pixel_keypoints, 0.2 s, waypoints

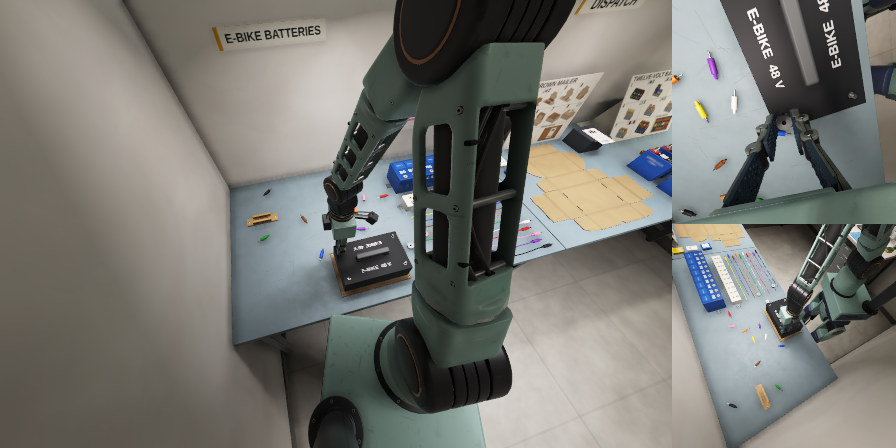R 14 70 735, -1 56 83, 18 82 -55, 22. Base. Camera 752, 0 -56 -83

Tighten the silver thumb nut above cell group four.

R504500498505525494502537502 B500500500
